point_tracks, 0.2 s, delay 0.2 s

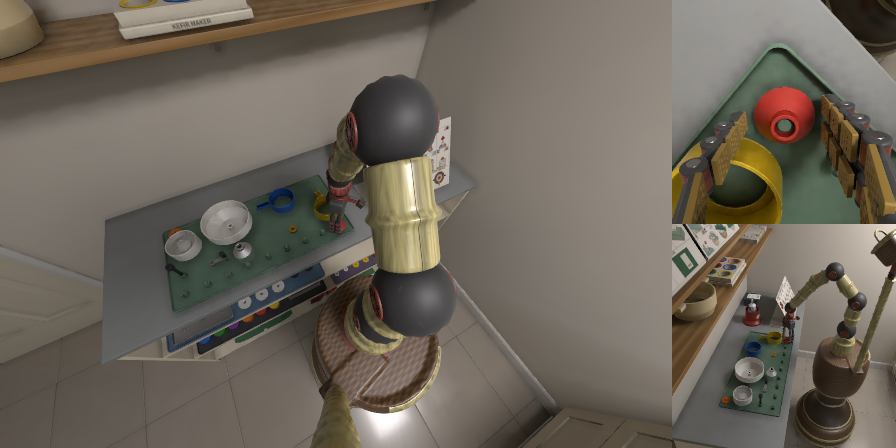R 12 -6 926, 0 53 85, -31 80 -51, 70. Base. Camera 821, 0 -53 -85
0: (338.2, 204.0, 0.825)
1: (341.0, 213.0, 0.949)
2: (334.4, 230.4, 0.904)
base: (0.000, 0.000, 0.000)

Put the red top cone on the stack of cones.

0: (338.2, 205.2, 0.830)
1: (340.3, 215.9, 0.949)
2: (335.2, 229.4, 0.914)
